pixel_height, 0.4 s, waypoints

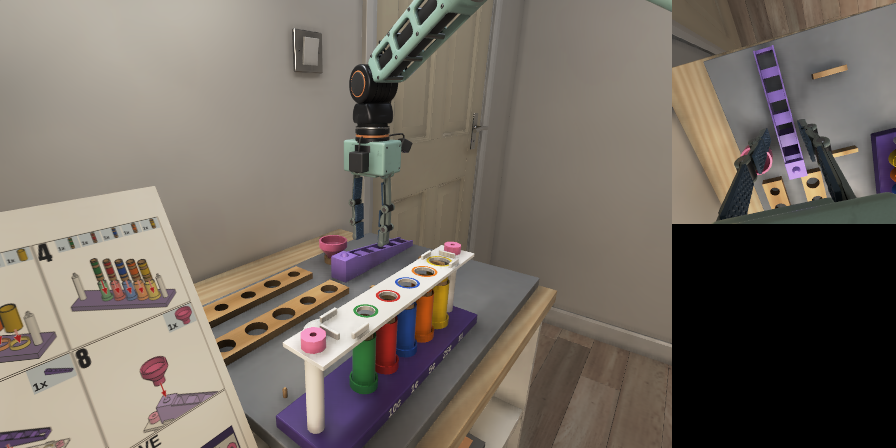R 68 257 719, 0 100 0, 75 0 -66, 50. Base. Camera 345, 0 32 95, 100 1 0

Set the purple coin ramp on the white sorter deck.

R370245057500500500500 B500500500
